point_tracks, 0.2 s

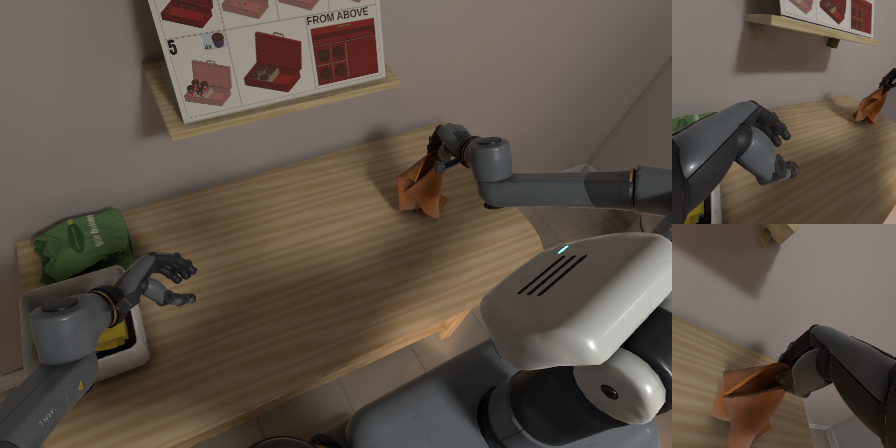R 236 -161 1062, -16 32 94, -12 -95 30, 0, tips 19 45 120, 25 59 125, 6 57 125, -13 50 121. L -268 109 806, 61 30 73, 25 80 -54, 35, tips 16 -21 124, 26 -73 125, 6 -73 125, -15 -73 121. Base. Camera 1757, 10 -58 -81
0: (455.0, 129.0, 0.950)
1: (435.3, 158.8, 1.059)
2: (433.7, 151.2, 1.065)
3: (0.019, 0.045, 0.120)
4: (0.025, 0.059, 0.125)
5: (0.006, 0.057, 0.125)
6: (-0.013, 0.050, 0.121)
10: (122.2, 267.9, 0.719)
11: (187.1, 297.0, 0.791)
12: (185.0, 270.1, 0.821)
13: (0.016, -0.021, 0.124)
14: (0.026, -0.073, 0.125)
15: (0.006, -0.073, 0.125)
16: (-0.015, -0.073, 0.121)
base: (0.000, 0.000, 0.000)

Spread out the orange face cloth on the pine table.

0: (450.8, 127.0, 0.922)
1: (431.0, 159.3, 1.030)
2: (429.2, 151.6, 1.036)
3: (0.022, 0.071, 0.107)
4: (0.023, 0.035, 0.114)
5: (0.006, 0.046, 0.119)
6: (-0.013, 0.051, 0.121)
10: (122.0, 268.0, 0.718)
11: (186.9, 297.1, 0.791)
12: (184.9, 270.1, 0.821)
14: (0.026, -0.072, 0.125)
16: (-0.015, -0.074, 0.121)
